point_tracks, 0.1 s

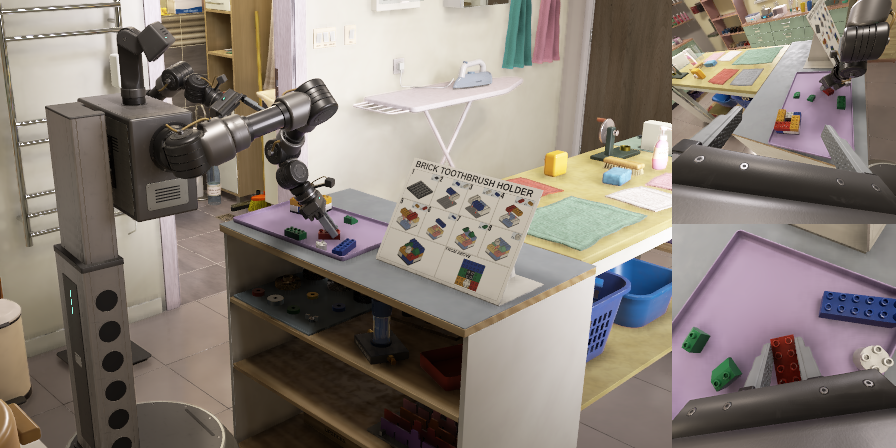R -7 21 2467, 58 78 24, -5 33 -94, 30. L -272 -328 2658, 84 52 -14, -49 65 -58, 110. Base. Camera 870, 0 -94 -33
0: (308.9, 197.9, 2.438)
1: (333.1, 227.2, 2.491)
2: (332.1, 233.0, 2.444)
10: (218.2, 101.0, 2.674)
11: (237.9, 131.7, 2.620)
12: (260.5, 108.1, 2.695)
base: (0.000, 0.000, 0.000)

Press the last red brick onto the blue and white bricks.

0: (308.6, 192.1, 2.432)
1: (332.5, 223.0, 2.472)
2: (332.4, 225.3, 2.453)
10: (218.1, 101.0, 2.675)
11: (237.9, 131.7, 2.620)
12: (260.5, 108.1, 2.695)
